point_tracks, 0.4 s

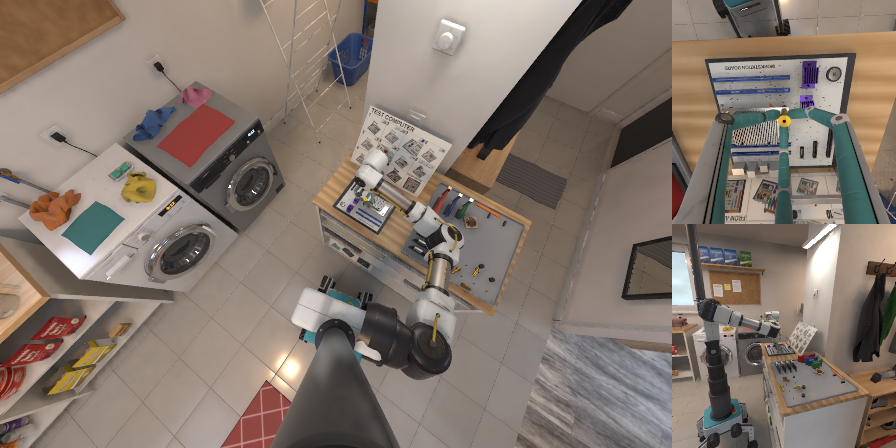R 144 -119 1097, 0 36 93, -40 -86 33, 13, tips 0 -12 199, 11 6 199, -12 7 198. Base. Camera 1062, 0 -36 -93
0: (367.6, 186.0, 0.986)
1: (365.8, 201.5, 1.092)
2: (362.8, 195.9, 1.103)
3: (0.000, -0.012, 0.199)
4: (0.011, 0.006, 0.199)
5: (-0.012, 0.007, 0.198)
base: (0.000, 0.000, 0.000)

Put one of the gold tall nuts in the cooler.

0: (367.8, 185.4, 0.983)
1: (363.6, 199.5, 1.092)
2: (365.5, 196.4, 1.098)
3: (-0.001, -0.001, 0.195)
4: (-0.007, 0.004, 0.193)
5: (0.008, -0.006, 0.189)
